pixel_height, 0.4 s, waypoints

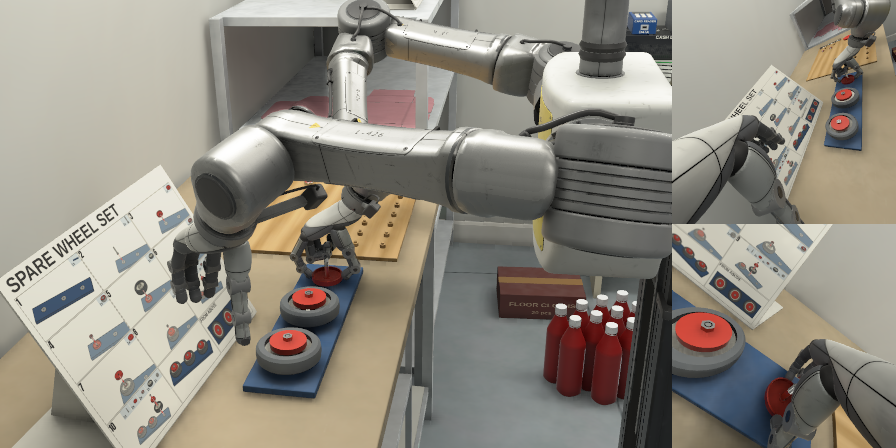R -41 682 1299, 3 100 -2, -98 3 21, 34, tips 14 16 126, 16 84 125, 7 48 72, -11 46 63. L -149 477 831, 0 100 0, 55 0 -83, 104, tips 9 10 133, 25 -112 135, 6 -113 135, -11 -113 131. Base. Camera 708, -1 41 91, 100 4 0

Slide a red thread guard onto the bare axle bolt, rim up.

R325271034501500500503t499497503i500503503m500499501r500499501 L224309231 B500500500
